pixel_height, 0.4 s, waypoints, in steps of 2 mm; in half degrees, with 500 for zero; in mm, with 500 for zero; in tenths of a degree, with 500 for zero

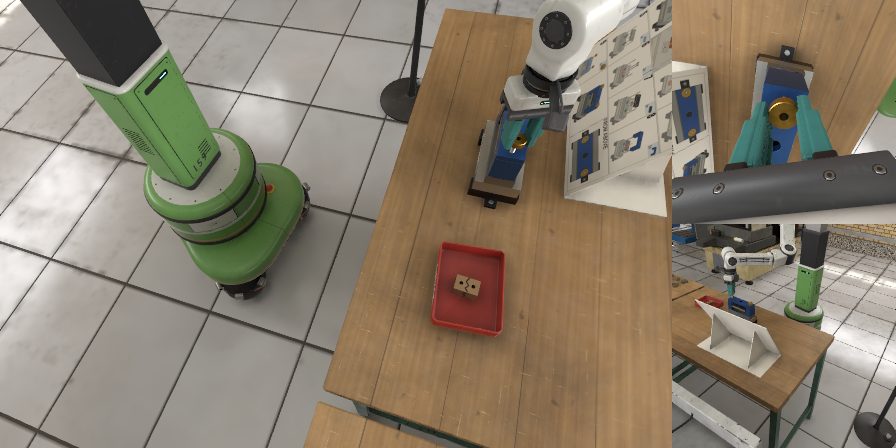R 275 560 467, 0 100 0, -100 0 -6, 28. Base. Camera 1561, -7 87 48, 100 8 0

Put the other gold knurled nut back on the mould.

R517139498500499500472 B500500500
